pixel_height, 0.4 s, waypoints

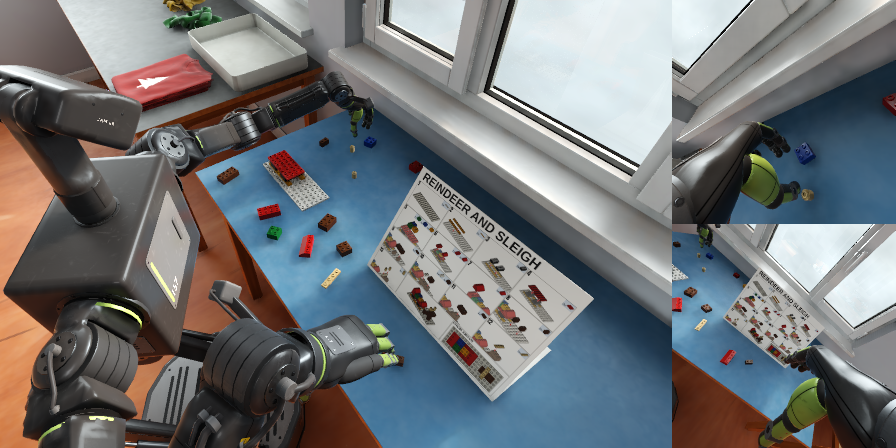R -7 539 214, 0 100 -1, 78 0 62, 96, tips 15 -12 123, 21 106 124, 4 106 125, -13 107 122, -28 104 102. L 62 797 1107, 0 100 -1, -62 0 -79, 44, tips 15 -17 124, 24 -76 126, 6 -76 125, -10 -40 66, -22 -39 60. Base. Camera 875, -2 75 66, 100 2 0

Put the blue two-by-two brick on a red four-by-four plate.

R339366336500500500500 L370127066501496499501t500500499m500500500r500500500l500500500 B500500500
